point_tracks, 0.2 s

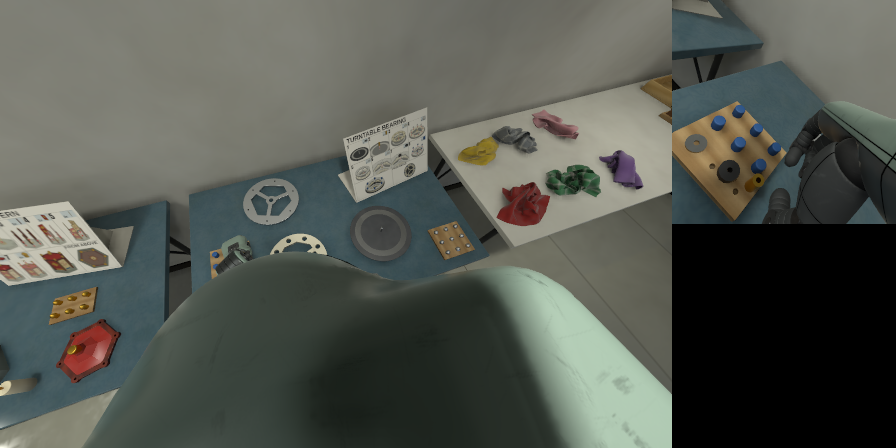R -335 134 810, 0 46 89, -53 -75 39, 18, tips 22 30 129, 23 81 130, 8 53 89, -13 48 79. Base. Camera 1678, 0 -46 -89
0: (228.4, 248.0, 0.704)
1: (244.3, 264.4, 0.803)
2: (240.5, 256.0, 0.818)
3: (0.022, 0.030, 0.129)
4: (0.023, 0.081, 0.130)
5: (0.008, 0.053, 0.089)
6: (-0.013, 0.048, 0.079)
base: (0.000, 0.000, 0.000)

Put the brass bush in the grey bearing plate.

0: (228.7, 248.3, 0.711)
1: (245.1, 264.1, 0.811)
2: (240.1, 256.5, 0.824)
4: (0.023, 0.082, 0.131)
6: (-0.013, 0.048, 0.080)
